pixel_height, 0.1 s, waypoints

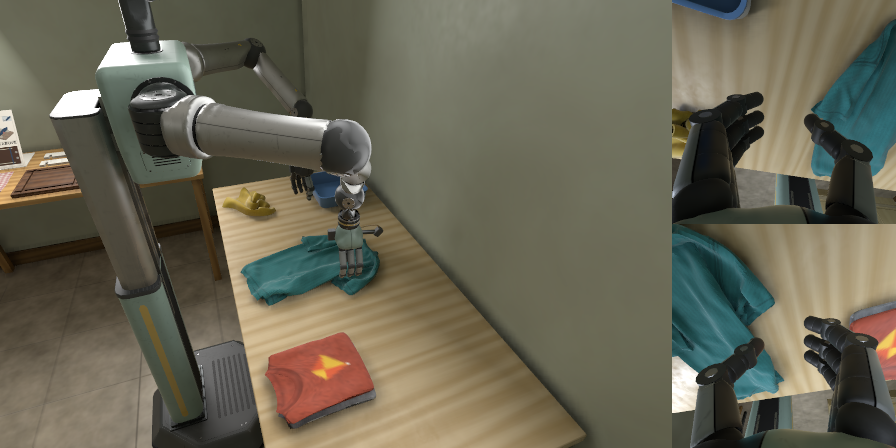R 36 744 864, 0 100 0, 17 0 -98, 46, tips 0 -33 145, 23 31 147, 0 31 147, -23 32 147. L -117 745 1287, 2 100 0, 51 -1 -86, 47, tips 0 33 145, 23 -32 147, 0 -31 147, -23 -32 147. Base. Camera 897, 0 57 82, 100 0 0

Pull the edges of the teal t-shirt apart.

R347263149501514499501t500500500i500499500m500499500r500499500 L304195150500484500501t500500500i500500500m500501500r500500500 B500500500
